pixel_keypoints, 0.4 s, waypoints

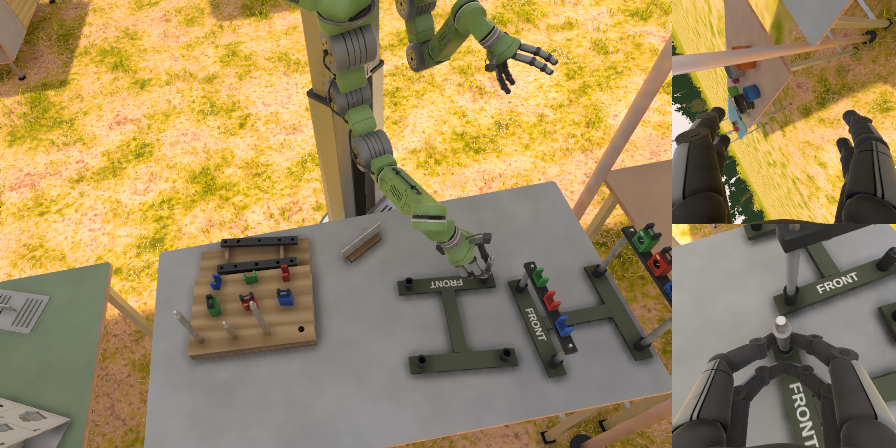R 378 114 1184, 65 52 55, -19 82 -54, 8, tips 19 -12 145, 18 12 145, -18 5 142, -18 -5 142. L 548 -419 1288, 78 56 30, -41 9 91, 126, tips 18 74 147, 18 -74 147, -18 -74 147, -18 74 147. Base. Camera 1139, -9 -57 -81

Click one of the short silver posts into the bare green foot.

R620528496644557493644567497t500522488i500469483m500478487r500522487 L664238499672294499713266499 B500500500
